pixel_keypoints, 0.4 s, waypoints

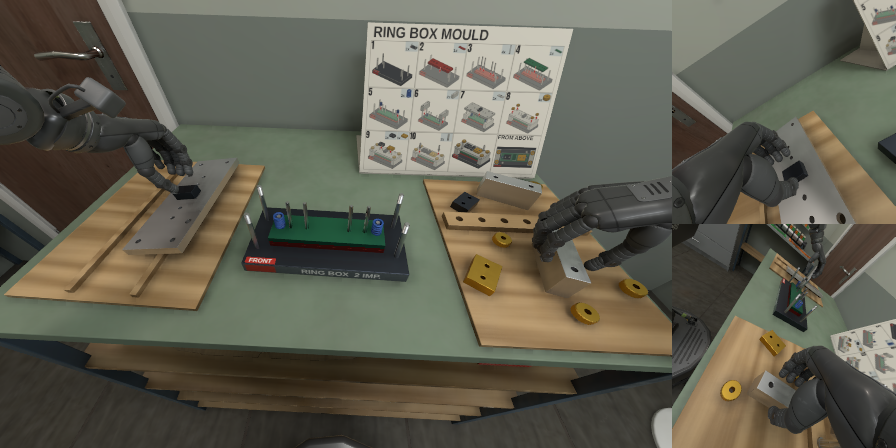R 344 49 352, -2 69 72, -94 -25 21, 44, tips 15 17 125, 21 76 125, 4 76 125, -12 77 122, -28 79 109. L -285 -84 433, 15 61 78, -5 79 -61, 32, tips 15 -23 124, 21 -70 125, 4 -70 125, -12 -71 122, -27 -73 109. Base. Head -4 30. Camera 337, 2 -69 -73

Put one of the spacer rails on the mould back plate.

R808456508750558510711543503t500509500i500492500m500491500r500491500l500491500 L286333500335444500348415500t500500500i500501500m500500500r500500500l500500500 B500500500 E501500
